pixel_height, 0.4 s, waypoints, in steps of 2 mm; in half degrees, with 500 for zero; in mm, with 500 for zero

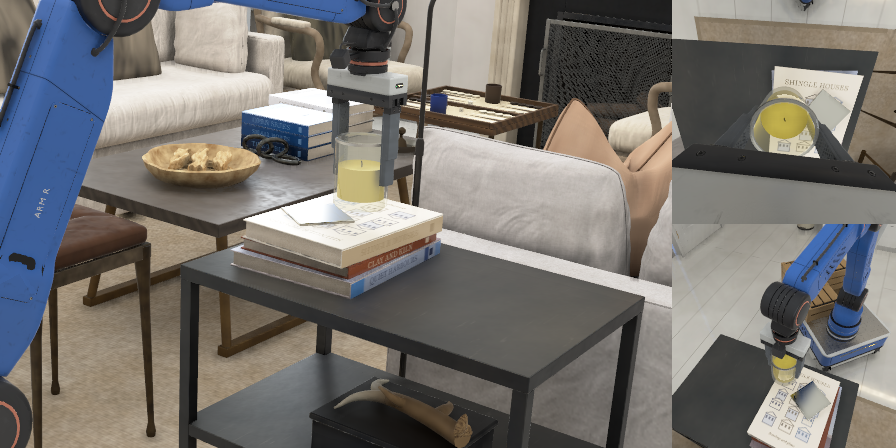R 68 460 1767, 2 100 -1, -75 2 66, 87. Camera 1278, 2 30 95, 100 -5 0

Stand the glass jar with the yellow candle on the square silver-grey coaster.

R326163405500500500490
